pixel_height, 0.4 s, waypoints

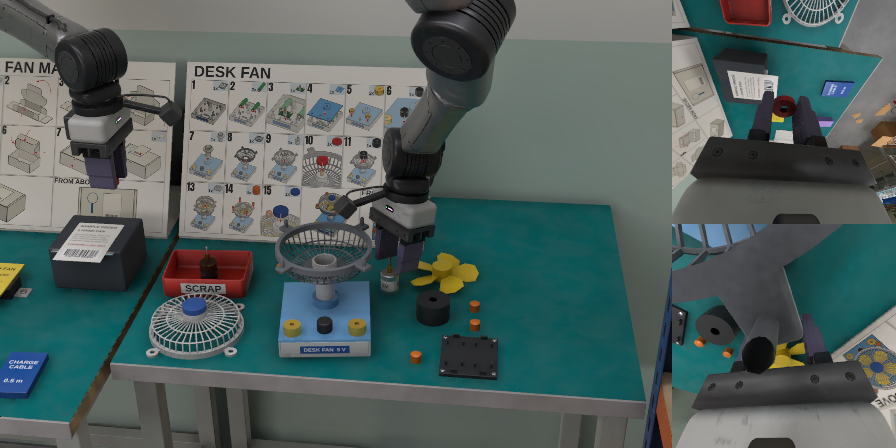R 73 815 1330, -12 99 -9, -58 0 81, 41. L -342 642 1290, -1 100 0, -21 0 -98, 26. Base. Camera 873, -1 49 87, 100 3 0

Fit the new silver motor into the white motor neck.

R395266039500501500462 L108173231500500500474 B500500500
